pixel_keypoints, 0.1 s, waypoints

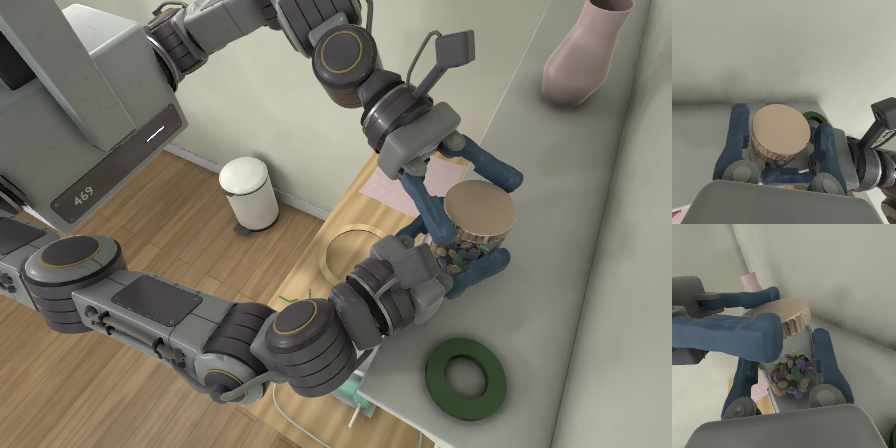R 124 11 365, 81 -50 29, 58 65 -48, 60. L 123 -18 331, 62 76 -22, -78 54 -32, 72. Base. Camera 1787, -6 -56 -83

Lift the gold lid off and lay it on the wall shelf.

R530619501600480495655553507 L603297536588475540688449463 B500500500
